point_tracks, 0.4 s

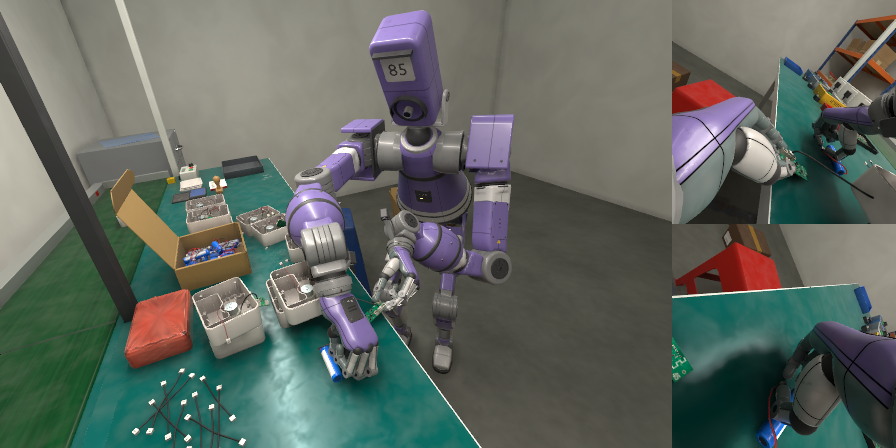R 17 254 556, -23 93 28, 69 36 -63, 3, tips 18 34 107, 18 60 108, 6 43 74, -10 40 66. L 91 157 675, -70 65 -31, -61 -31 72, 7, tips 16 -42 124, 15 -75 126, 5 -54 123, -10 -40 66. Camera 479, -9 -89 -45
0: (362.1, 310.6, 0.522)
1: (340.1, 366.0, 0.563)
2: (349.4, 374.5, 0.549)
3: (0.018, 0.034, 0.107)
4: (0.018, 0.060, 0.108)
5: (0.006, 0.043, 0.074)
6: (-0.010, 0.040, 0.066)
10: (413.8, 259.1, 0.712)
11: (373.7, 295.1, 0.684)
12: (383.0, 301.4, 0.665)
13: (0.016, -0.042, 0.124)
14: (0.015, -0.075, 0.126)
15: (0.005, -0.054, 0.123)
16: (-0.010, -0.040, 0.066)

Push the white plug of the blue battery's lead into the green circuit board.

0: (359.9, 315.6, 0.509)
1: (340.5, 366.3, 0.563)
2: (349.7, 375.2, 0.549)
10: (414.0, 259.3, 0.712)
11: (375.1, 296.1, 0.682)
12: (381.9, 300.7, 0.667)
13: (0.016, -0.049, 0.121)
14: (0.015, -0.071, 0.126)
15: (0.005, -0.053, 0.123)
